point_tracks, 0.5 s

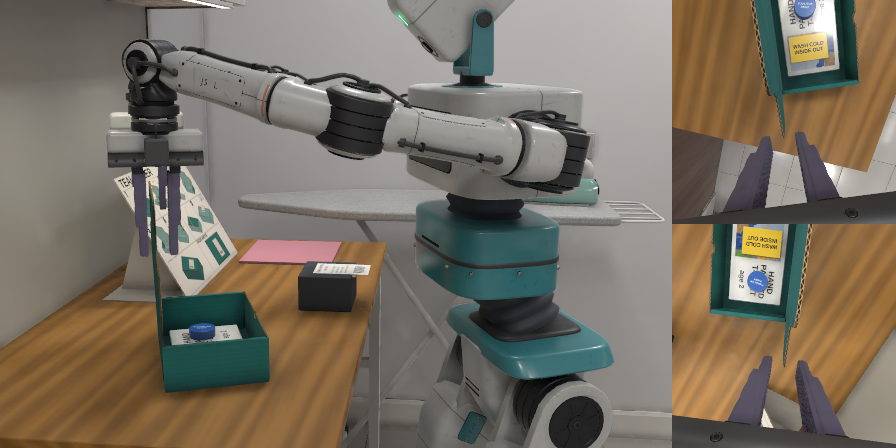R -343 -39 1453, 0 98 21, -97 5 -22, 30. L -255 32 1127, -1 98 21, 97 -4 26, 30. Base. Camera 519, 0 -98 -21
0: (146.7, 137.0, 1.427)
1: (163.9, 201.2, 1.458)
2: (136.1, 202.4, 1.447)
10: (154.9, 162.1, 1.102)
11: (175.5, 244.2, 1.134)
12: (140.2, 245.9, 1.121)
base: (0.000, 0.000, 0.000)

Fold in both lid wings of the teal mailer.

0: (148.4, 149.3, 1.432)
1: (165.0, 213.2, 1.462)
2: (137.2, 214.1, 1.452)
10: (155.4, 177.4, 1.107)
11: (175.8, 258.8, 1.138)
12: (140.6, 260.5, 1.126)
